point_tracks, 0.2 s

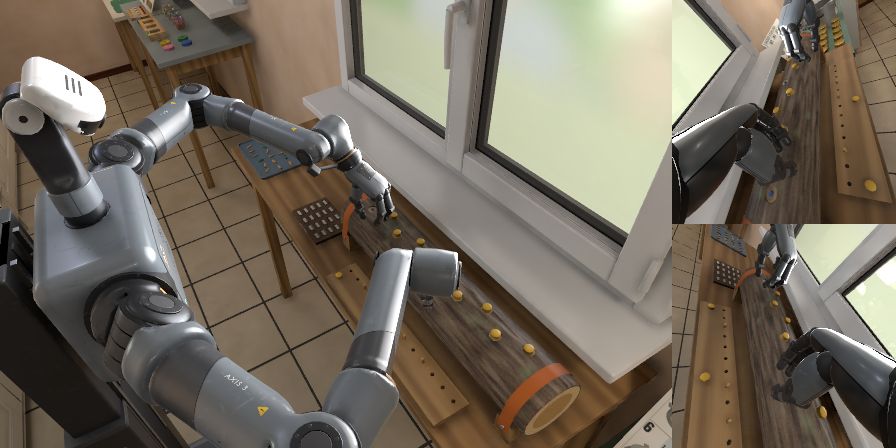R 186 142 946, 12 72 68, 21 -69 69, 22, tips 16 27 124, 25 66 124, 6 66 125, -13 40 67. L 83 -19 1136, 7 75 66, -87 -27 41, 23, tips 17 -27 124, 25 -67 125, 6 -66 124, -13 -40 66. Base. Camera 1802, -10 -74 -67
0: (428.6, 253.5, 0.864)
1: (427.2, 302.5, 0.931)
2: (428.7, 285.7, 0.961)
3: (0.016, 0.027, 0.124)
4: (0.025, 0.066, 0.124)
5: (0.006, 0.066, 0.125)
6: (-0.013, 0.040, 0.067)
10: (368.3, 174.6, 1.056)
11: (361.6, 212.9, 1.144)
12: (377.7, 217.7, 1.127)
13: (0.017, -0.027, 0.124)
14: (0.025, -0.067, 0.125)
15: (0.006, -0.066, 0.124)
16: (-0.013, -0.040, 0.066)
base: (0.000, 0.000, 0.000)

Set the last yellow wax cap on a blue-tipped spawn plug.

0: (403.1, 264.3, 0.875)
1: (403.0, 312.4, 0.941)
2: (404.5, 295.5, 0.971)
3: (0.017, 0.028, 0.124)
6: (-0.013, 0.040, 0.066)
10: (347.5, 188.0, 1.055)
11: (342.7, 225.4, 1.143)
12: (358.6, 230.0, 1.126)
13: (0.017, -0.026, 0.124)
14: (0.025, -0.066, 0.124)
